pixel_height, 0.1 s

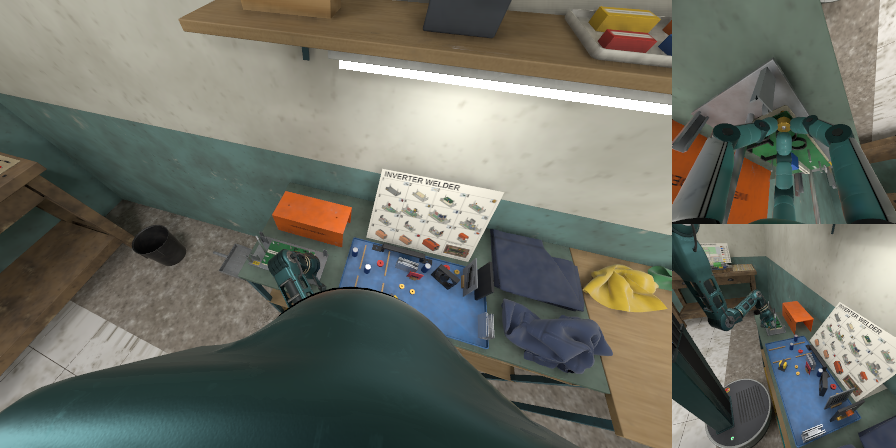R -126 811 308, -21 95 23, -96 -16 -22, 12, tips 0 -17 152, 15 9 152, -7 4 150. Base. Camera 852, 0 84 54, 100 0 0

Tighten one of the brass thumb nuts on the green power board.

R302269041500536500488t500507497i490494495m506497497 B500500500
